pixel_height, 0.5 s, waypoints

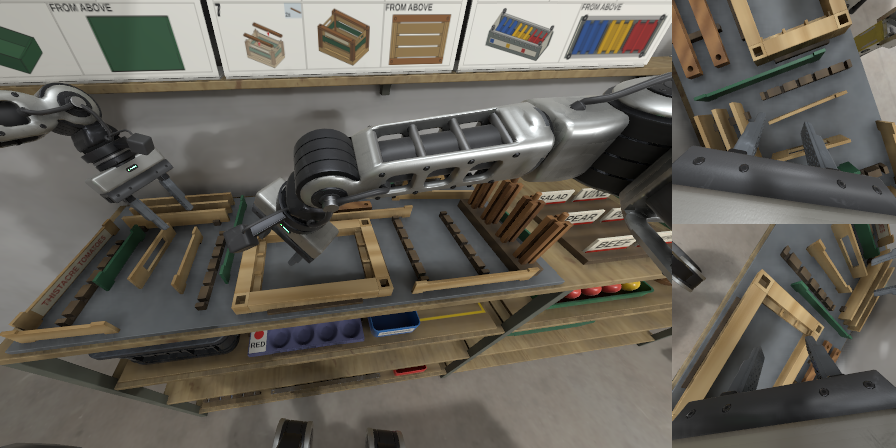R -97 299 251, -42 87 27, -73 -50 46, 58. L -335 310 345, 35 93 -8, -43 8 -90, 50. Base. Camera 425, 0 70 71, 100 0 0

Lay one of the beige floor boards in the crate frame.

R279244126 L175213083493463487488 B500500500
